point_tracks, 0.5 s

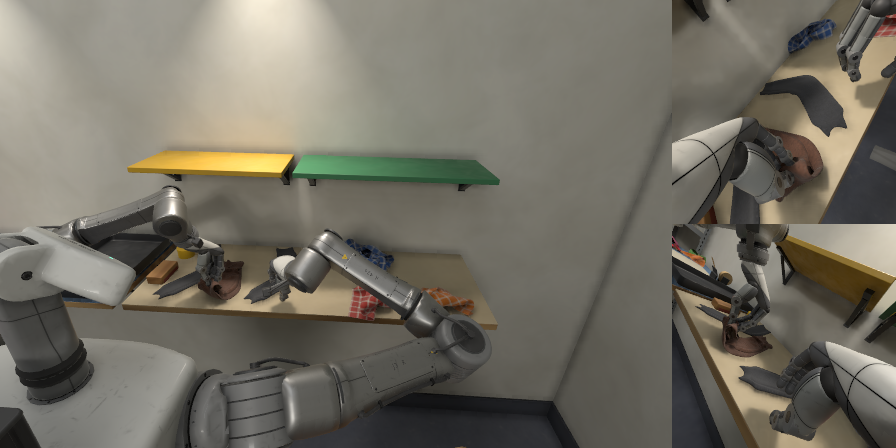R -154 179 933, -16 72 68, -41 -67 62, 31, tips 15 27 134, 24 74 135, 6 75 135, -11 75 131. L -361 164 980, -10 96 27, -45 20 -87, 0, tips 18 -46 132, 28 -60 135, 6 -60 135, -11 -55 131. Base. Camera 622, 2 -91 -42
0: (280.8, 260.4, 0.852)
1: (281.4, 296.4, 0.918)
2: (275.6, 281.5, 0.949)
3: (0.015, 0.027, 0.134)
4: (0.024, 0.074, 0.135)
5: (0.006, 0.075, 0.135)
6: (-0.011, 0.075, 0.131)
10: (208.7, 240.6, 0.948)
11: (206.1, 281.5, 0.971)
12: (211.5, 279.1, 0.989)
13: (0.018, -0.046, 0.132)
14: (0.028, -0.060, 0.135)
15: (0.006, -0.060, 0.135)
16: (-0.011, -0.055, 0.131)
base: (0.000, 0.000, 0.000)

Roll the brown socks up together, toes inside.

0: (280.9, 260.4, 0.852)
1: (281.4, 296.4, 0.918)
2: (275.6, 281.5, 0.949)
3: (0.014, 0.027, 0.134)
10: (220.8, 237.5, 0.990)
11: (212.3, 278.3, 0.990)
12: (217.1, 277.3, 1.008)
13: (0.021, -0.075, 0.117)
14: (0.021, -0.040, 0.126)
15: (0.006, -0.050, 0.130)
